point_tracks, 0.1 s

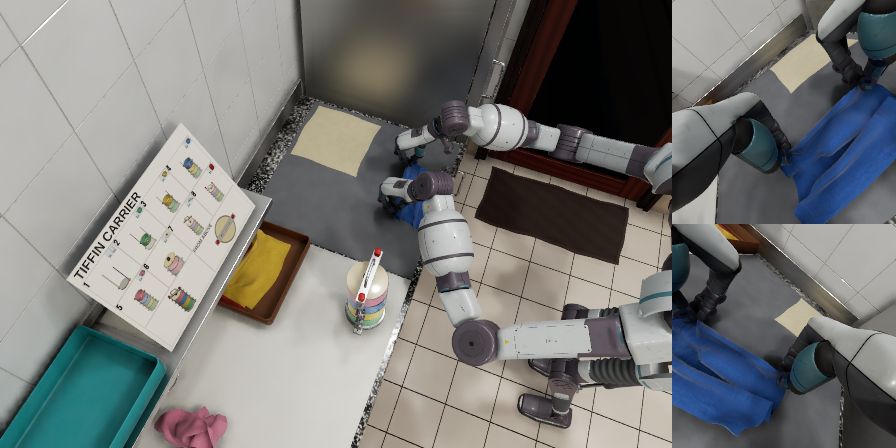R 243 -212 1844, 0 51 86, -98 -16 9, 0, tips 20 46 154, 26 62 154, 7 59 153. L 189 -61 1757, 0 51 86, 86 44 -26, 0, tips 20 -45 153, 26 -63 155, 6 -59 152. Base. Camera 1519, 0 -51 -86
0: (410.5, 138.3, 1.741)
1: (409.1, 161.5, 1.843)
2: (403.3, 160.6, 1.845)
3: (0.020, 0.046, 0.154)
4: (0.026, 0.062, 0.154)
5: (0.007, 0.059, 0.153)
10: (396.6, 183.2, 1.654)
11: (395.7, 205.7, 1.754)
12: (390.3, 203.1, 1.760)
13: (0.020, -0.045, 0.153)
14: (0.026, -0.063, 0.155)
15: (0.006, -0.059, 0.152)
base: (0.000, 0.000, 0.000)

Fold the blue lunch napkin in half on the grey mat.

0: (411.0, 135.7, 1.733)
1: (409.7, 159.4, 1.834)
2: (403.8, 158.6, 1.836)
3: (0.024, 0.072, 0.145)
4: (0.029, 0.045, 0.148)
5: (0.007, 0.054, 0.151)
10: (397.4, 181.5, 1.645)
11: (396.4, 204.2, 1.746)
12: (390.9, 201.6, 1.751)
13: (0.024, -0.068, 0.145)
14: (0.029, -0.045, 0.148)
15: (0.007, -0.055, 0.150)
